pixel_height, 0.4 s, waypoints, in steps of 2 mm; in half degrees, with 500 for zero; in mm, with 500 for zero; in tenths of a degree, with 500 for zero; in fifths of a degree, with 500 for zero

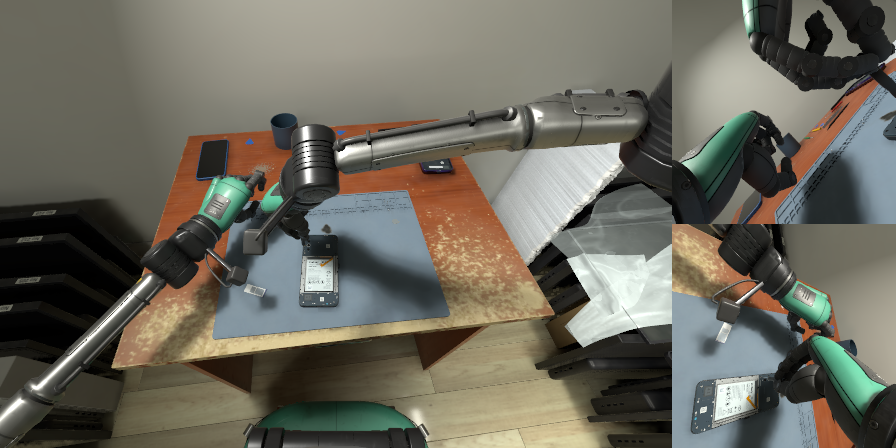R -67 410 291, 24 97 5, -81 17 57, 0, tips 15 36 125, 21 47 122, 4 51 123, -9 33 67, -19 34 62. L -161 436 407, 24 63 74, -37 76 -53, 11, tips 17 -29 106, 18 -65 108, 7 -44 74, -10 -40 66, -21 -39 60. Base. Head 0 44. Camera 1258, 0 80 60, 100 0 0

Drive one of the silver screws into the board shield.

R298230426500502500500t499505499i500499499m500498500r500499501l501500500 L259194411500500500501t500501500i500500500m500500500r500500500l500500500 B500500500 E500500
